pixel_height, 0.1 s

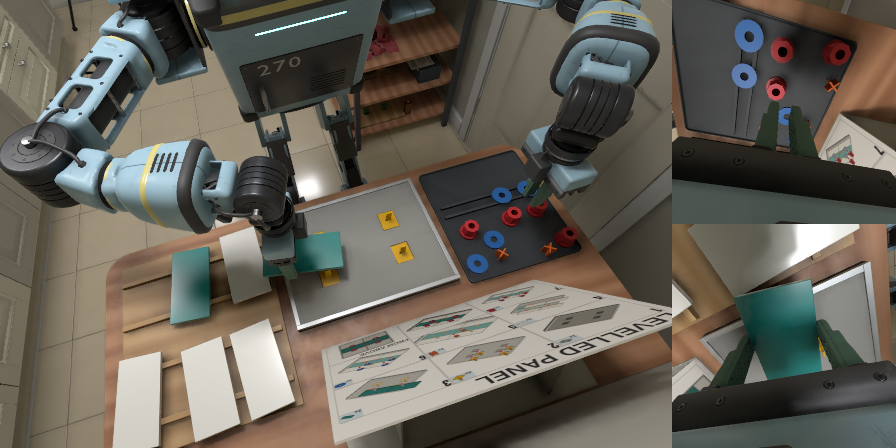R -132 632 307, 2 100 0, -10 0 100, 74. L 318 593 389, 0 100 -1, 29 -1 -96, 13. Base. Camera 701, -6 86 50, 100 7 0

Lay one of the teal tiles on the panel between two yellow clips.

R307249068499482499490 L533194108500500500500 B500500500
